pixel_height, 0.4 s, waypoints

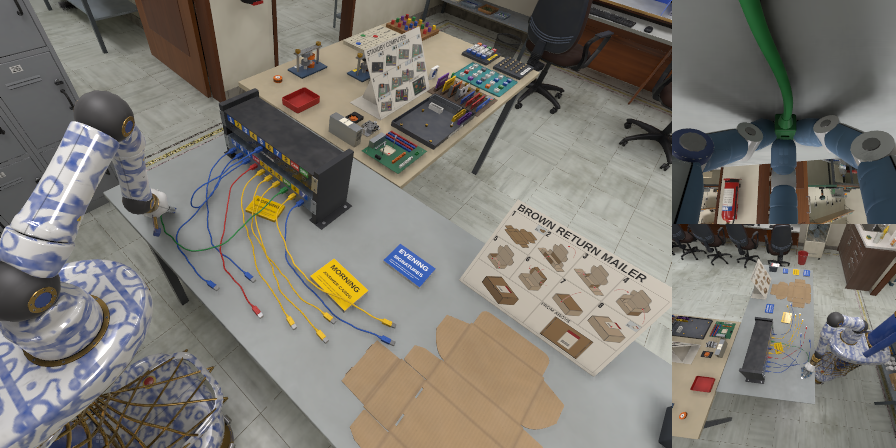R -512 927 813, -18 76 63, -94 -32 13, 8, tips 0 -14 145, 13 8 146, -5 3 145. Base. Camera 944, 6 77 64, 100 -8 0

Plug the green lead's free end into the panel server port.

R157198046500500500492t500507497i491493495m507495495
